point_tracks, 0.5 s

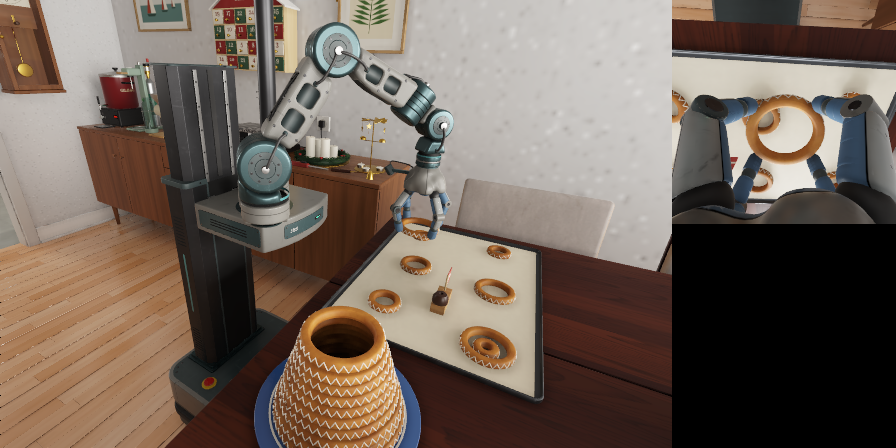R 222 -1 913, -3 91 42, 94 -11 32, 100, tips 0 -58 157, 61 0 157, 0 61 157, -60 0 158. Base. Camera 478, 4 -91 -41
0: (424.2, 179.5, 0.863)
1: (398.1, 225.1, 0.894)
2: (436.9, 220.0, 0.932)
3: (0.000, -0.058, 0.157)
4: (0.061, 0.000, 0.157)
5: (0.000, 0.061, 0.157)
6: (-0.060, 0.000, 0.158)
base: (0.000, 0.000, 0.000)

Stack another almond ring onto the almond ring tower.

0: (415.5, 181.3, 0.749)
1: (388.6, 233.0, 0.782)
2: (427.8, 227.9, 0.815)
3: (0.000, -0.054, 0.157)
4: (0.053, 0.000, 0.157)
5: (0.000, 0.054, 0.157)
6: (-0.054, 0.000, 0.157)
